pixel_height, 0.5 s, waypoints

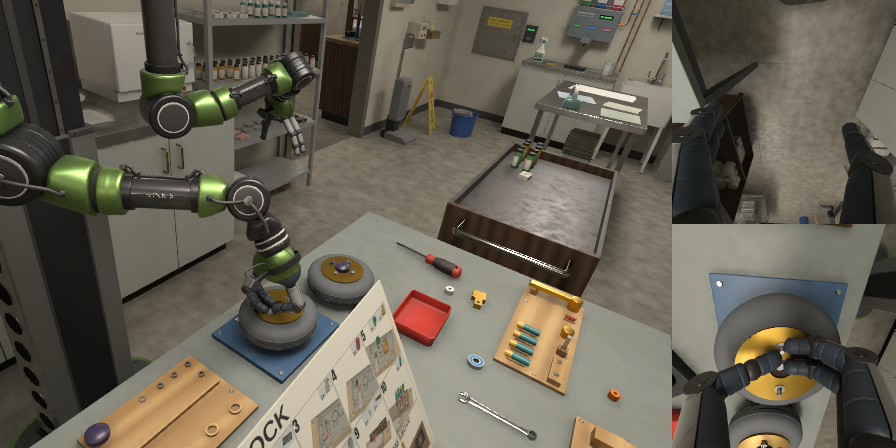R -57 577 633, -6 100 3, -91 -7 42, 1, tips 0 -10 127, 12 9 131, -12 6 130. L -110 455 1229, 9 99 10, -79 1 61, 126, tips 0 75 145, 12 -74 147, -12 -74 147. Base. Camera 648, 6 50 86, 99 -12 0

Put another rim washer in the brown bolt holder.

R270308075500500501499t500502500i500497499m500500499 L280141193 B500500500
